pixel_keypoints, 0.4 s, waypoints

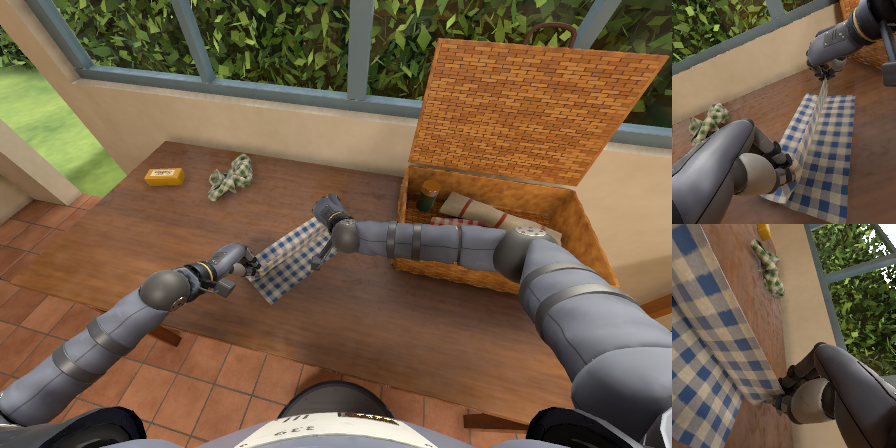R -11 -21 754, 24 5 97, -72 -66 22, 0, tips 15 41 124, 21 51 126, 4 48 126, -12 47 122, -28 49 109. L -204 117 647, 33 47 82, -14 88 -45, 0, tips 15 -42 125, 21 -52 126, 3 -48 126, -13 -47 122, -28 -49 109. Base. Head 0 52. Camera 665, 0 -62 -79

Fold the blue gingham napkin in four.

R489495509502503509497497508t502519493i499489496m500494496r500500500l500500500 L394556509424585511426573510t502478492i498514495m501505498r500500500l500499500 B500500500
